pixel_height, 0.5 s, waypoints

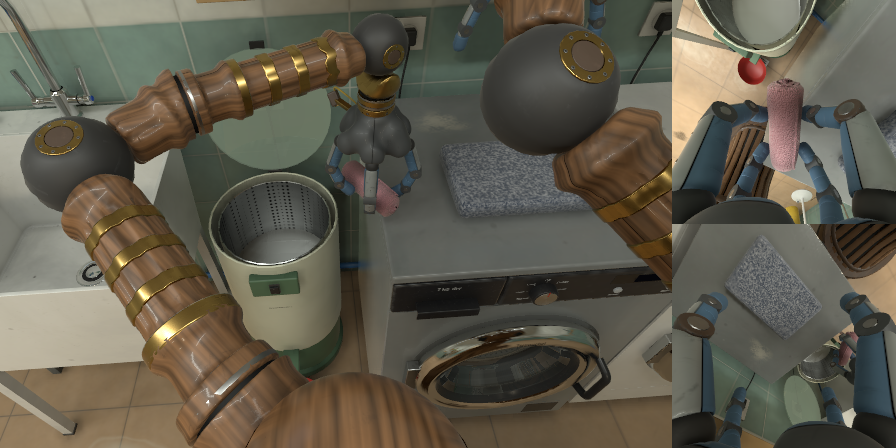R 302 345 703, 0 100 0, -100 0 -6, 195, tips 0 -110 179, 109 0 179, 0 109 179, -109 0 179. L 50 582 602, -1 100 1, 12 0 99, 67, tips 0 43 179, 41 0 178, 0 -44 179, -43 0 179. Camera 1073, -2 75 66, 100 3 0

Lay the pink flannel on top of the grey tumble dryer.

R526036728 L421210469499546500499t500499500i499501500m499500500r499500500
